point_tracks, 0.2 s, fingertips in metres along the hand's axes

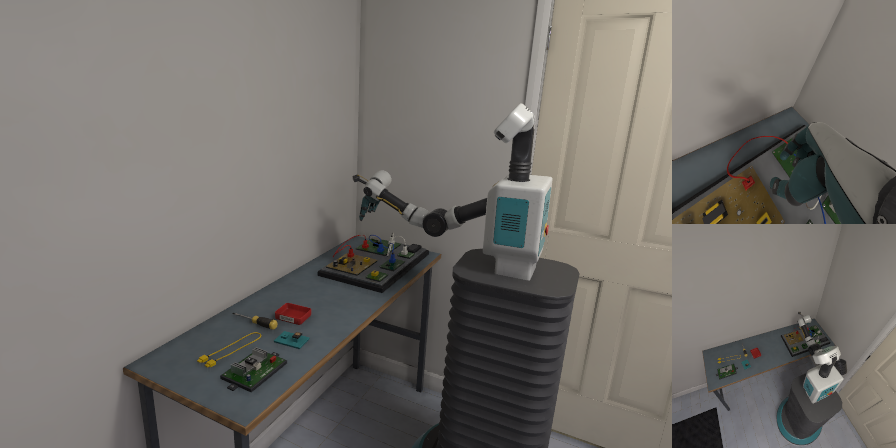R 114 -33 2208, -32 92 24, 2 -24 97, 16, tips 15 25 125, 15 69 126, 6 43 74, -10 40 66, -22 39 59. Base. Camera 888, 1 -95 -31
0: (369.3, 190.7, 2.180)
1: (360.5, 216.5, 2.191)
2: (360.3, 214.7, 2.226)
3 thumb: (0.015, 0.025, 0.125)
4 index: (0.015, 0.069, 0.126)
5 middle: (0.006, 0.043, 0.074)
6 ring: (-0.010, 0.040, 0.066)
7 little: (-0.022, 0.039, 0.059)
base: (0.000, 0.000, 0.000)

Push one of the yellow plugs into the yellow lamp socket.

0: (368.4, 190.8, 2.179)
1: (359.8, 216.7, 2.189)
2: (359.5, 214.8, 2.225)
5 middle: (0.006, 0.044, 0.074)
6 ring: (-0.010, 0.041, 0.065)
7 little: (-0.021, 0.039, 0.059)
base: (0.016, 0.035, 0.055)
